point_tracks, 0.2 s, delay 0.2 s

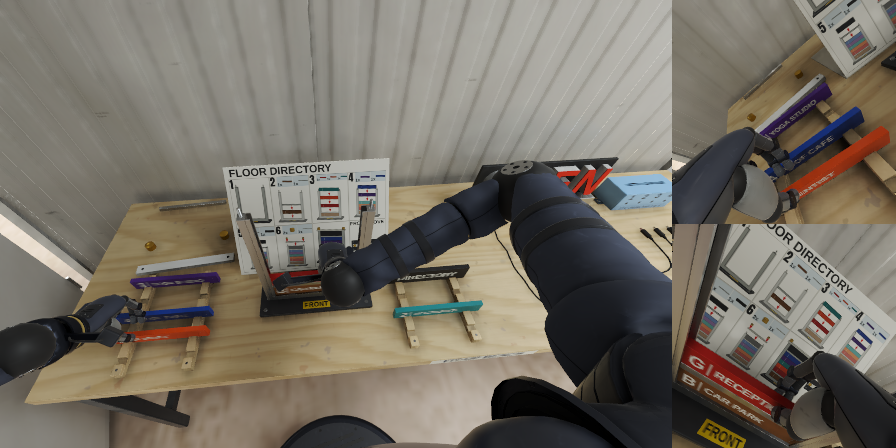R -21 118 676, -5 55 83, -8 -83 55, 6, tips 15 37 124, 24 58 125, 7 58 125, -9 34 65, -21 41 52. L -446 228 618, 0 65 76, 9 75 -65, 22, tips 15 -28 125, 24 -65 125, 6 -66 125, -10 -40 66, -21 -39 59. Base. Head -17 49. Camera 698, 0 -66 -75
0: (327.6, 248.2, 0.576)
1: (326.4, 277.1, 0.669)
2: (325.8, 267.0, 0.683)
3: (0.015, 0.037, 0.124)
4: (0.024, 0.058, 0.125)
5: (0.007, 0.058, 0.125)
6: (-0.009, 0.034, 0.065)
7: (-0.021, 0.041, 0.052)
10: (97.3, 302.7, 0.527)
11: (128.6, 336.4, 0.604)
12: (135.8, 317.4, 0.632)
13: (0.015, -0.028, 0.125)
14: (0.024, -0.065, 0.125)
15: (0.006, -0.066, 0.125)
16: (-0.010, -0.040, 0.066)
17: (-0.021, -0.039, 0.059)
base: (0.000, 0.000, 0.000)
head: (-0.296, 0.856)

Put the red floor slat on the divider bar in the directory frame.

0: (327.6, 248.0, 0.578)
1: (326.5, 278.7, 0.668)
2: (325.6, 265.2, 0.687)
3: (0.015, 0.032, 0.124)
4: (0.024, 0.063, 0.126)
5: (0.007, 0.063, 0.125)
7: (-0.021, 0.041, 0.053)
10: (108.8, 311.2, 0.554)
11: (137.4, 342.6, 0.630)
12: (144.0, 323.9, 0.658)
14: (0.024, -0.066, 0.125)
15: (0.006, -0.066, 0.126)
